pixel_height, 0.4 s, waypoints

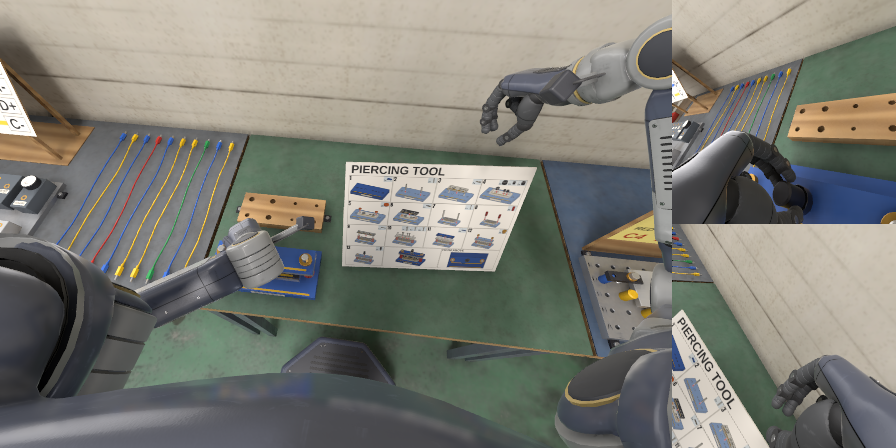R 283 371 381, 0 100 0, -37 0 93, 17, tips 15 31 125, 23 63 125, 6 63 125, -10 40 66, -21 39 60. L -172 609 258, 0 100 1, 57 0 -82, 24, tips 15 -27 124, 24 -66 125, 6 -66 125, -9 -40 66, -21 -40 59. Base. Head 8 62. Camera 765, 0 88 47, 100 0 0

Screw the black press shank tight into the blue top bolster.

R496131394500500500501t500500500i500499500m500500500r500500500l500500500 L260248156499535500480t500496500i499503500m500503500r500500500l500500500
